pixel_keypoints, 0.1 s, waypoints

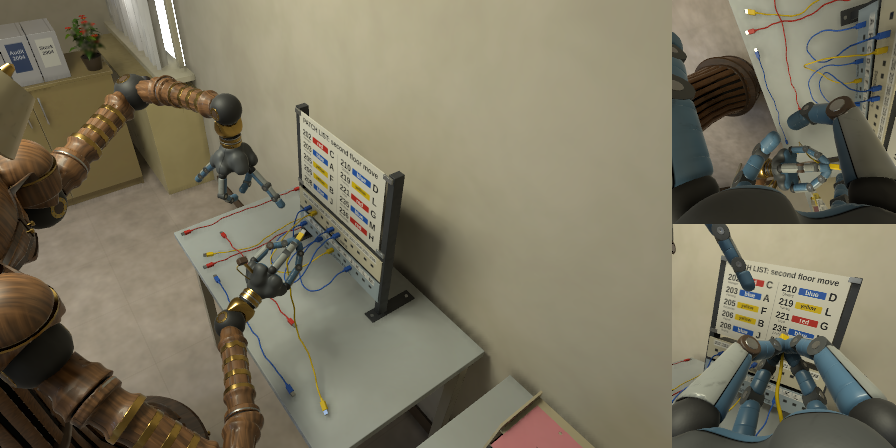R -121 58 1336, 57 -74 35, 79 62 2, 0, tips 0 -8 177, 7 2 176, 0 12 178, -12 -4 178. L -291 -85 1394, -2 76 65, 42 -58 69, 21, tips 0 20 163, 146 0 158, 0 -20 163, -146 0 157. Base. Camera 2049, 2 -76 -65

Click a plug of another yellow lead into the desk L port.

R430568532457525538461532536t500511493i483498488m499480487r519503488 L398406500406452498400461502t500500500i499500501m500500500r501500501 B500500500
